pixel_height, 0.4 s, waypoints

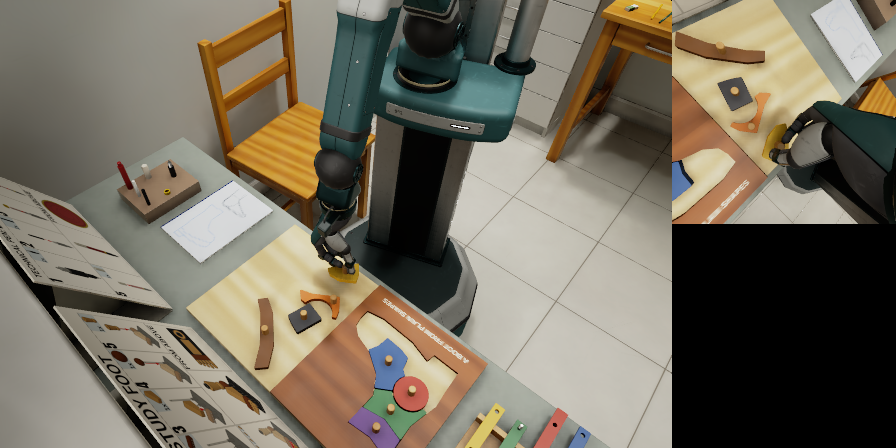R 23 738 536, 49 80 -34, -66 60 45, 0, tips 18 39 124, 18 61 108, 6 43 74. Base. Camera 814, 0 75 66, 100 0 0

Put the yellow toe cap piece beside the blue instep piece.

R350273075501513500500t501504499i500498499m500500501 B500500500
